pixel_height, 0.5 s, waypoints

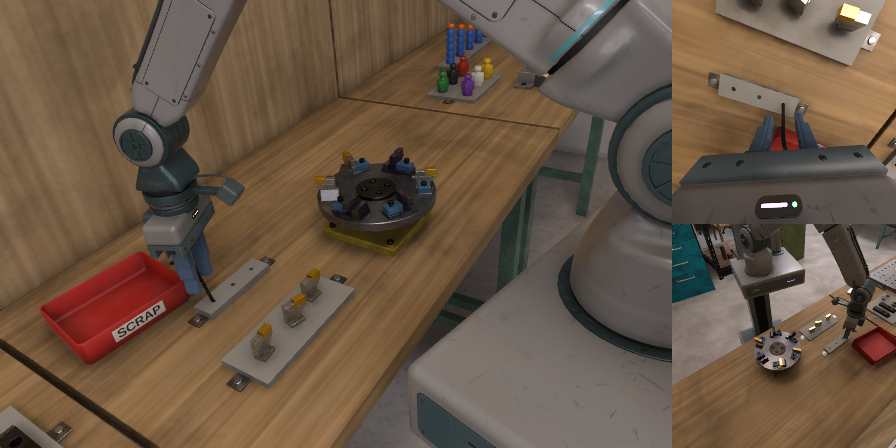R -244 467 601, 1 100 -1, -18 0 -98, 30. Base. Camera 525, -5 55 83, 100 10 0

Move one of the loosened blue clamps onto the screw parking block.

R204223135500548499500 B500500500
